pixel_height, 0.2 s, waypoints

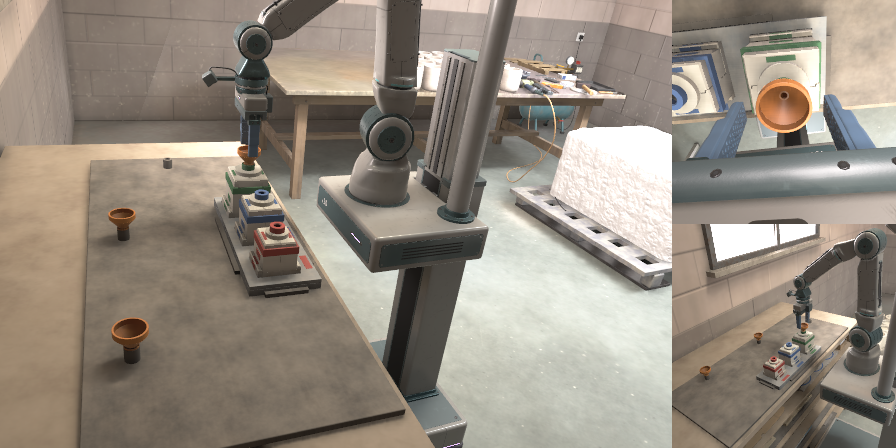R -149 425 1184, 0 100 0, -34 0 94, 70. Base. Camera 614, 5 45 89, 99 -10 0

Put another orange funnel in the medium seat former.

R237137208500500500501 B500500500
